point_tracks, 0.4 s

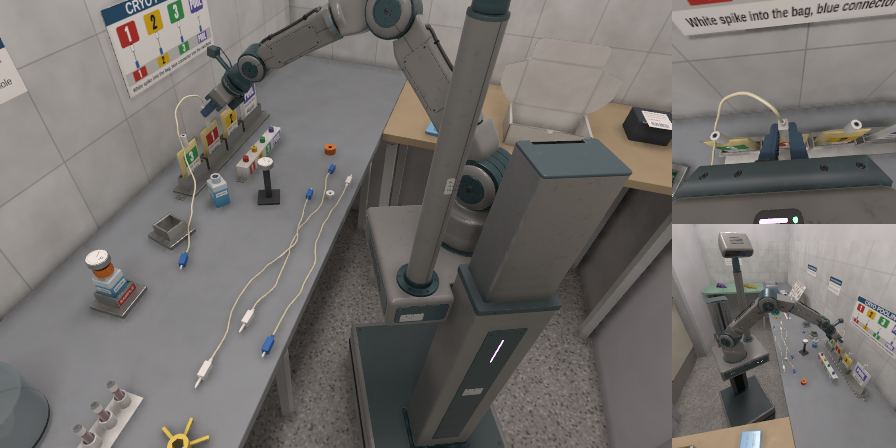R -351 -312 1101, -71 33 62, 31 -65 70, 13. Base. Camera 711, 3 -73 -69
0: (231.0, 85.3, 1.027)
1: (203.6, 111.8, 1.090)
2: (210.0, 106.4, 1.113)
base: (0.000, 0.000, 0.000)

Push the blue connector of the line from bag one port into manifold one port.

0: (232.0, 85.4, 1.026)
1: (202.9, 113.7, 1.082)
2: (212.9, 105.2, 1.119)
base: (0.000, 0.000, -0.001)
